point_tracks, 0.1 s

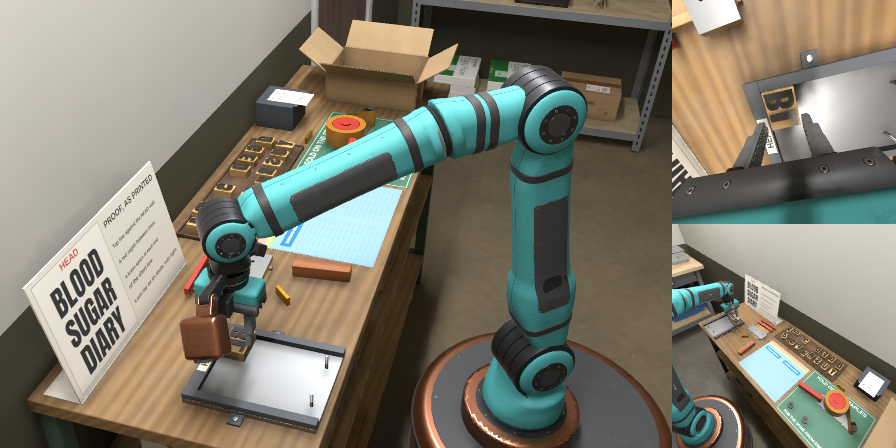R -179 192 1269, -2 82 57, 96 17 -21, 48. Camera 942, 2 -82 -57
0: (228.7, 279.7, 1.201)
1: (214.8, 329.1, 1.277)
2: (251.1, 336.9, 1.262)

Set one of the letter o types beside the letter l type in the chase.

0: (229.6, 251.6, 1.229)
1: (214.2, 301.2, 1.305)
2: (253.4, 309.3, 1.289)
